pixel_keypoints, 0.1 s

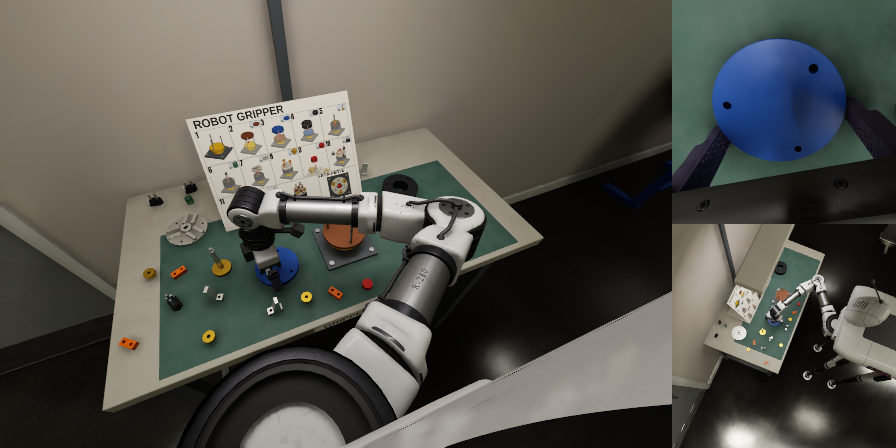R -165 110 696, 0 63 78, 43 70 -57, 110. Base. Head -21 51. Camera 1472, 0 -63 -78

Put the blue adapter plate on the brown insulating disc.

R424522500429543484440585517 B500500500
